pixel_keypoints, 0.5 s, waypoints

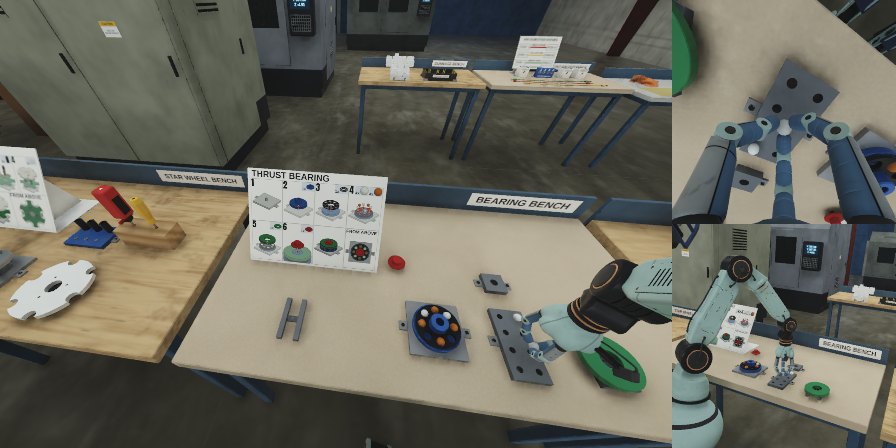R 464 281 532, 0 71 70, -99 -9 10, 14, tips 0 -15 146, 13 7 146, -13 7 146. Base. Camera 632, 0 -71 -70

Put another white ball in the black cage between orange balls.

R640620498622657497613652500t500508497i490495495m510494495 B500500500
